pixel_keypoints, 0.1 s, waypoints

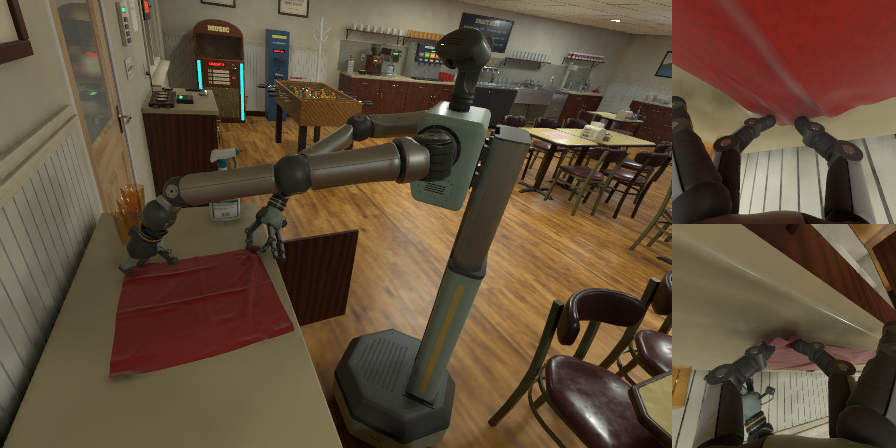R -268 78 1110, -44 89 -11, 84 37 -40, 20, tips 0 -20 145, 23 103 129, 0 18 146, -23 101 131. L -571 120 965, -58 62 54, -31 44 -84, 21, tips 0 22 145, 23 -102 129, 0 -17 147, -23 -101 130. Camera 1562, 11 -86 -49

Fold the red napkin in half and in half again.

R435486502414532500420537504t500507500i500500500m500494501r500502498 L312525504297566511305559499t500493500i500500500m500508500r500498499
